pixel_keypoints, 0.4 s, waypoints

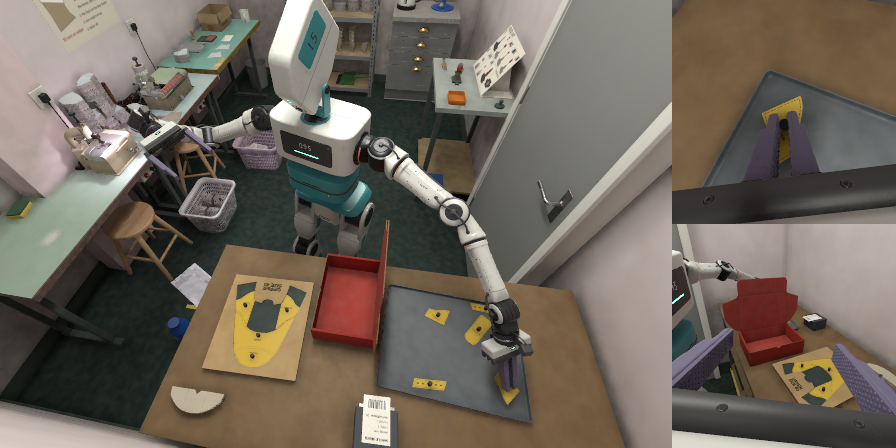R -466 -199 993, 79 59 -19, -61 69 -40, 128. L 517 482 915, 21 94 28, -94 27 -19, 12. Base. Camera 1078, -2 -62 -79

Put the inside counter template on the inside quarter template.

R332378500 L648689377648745385654741383 B500500500
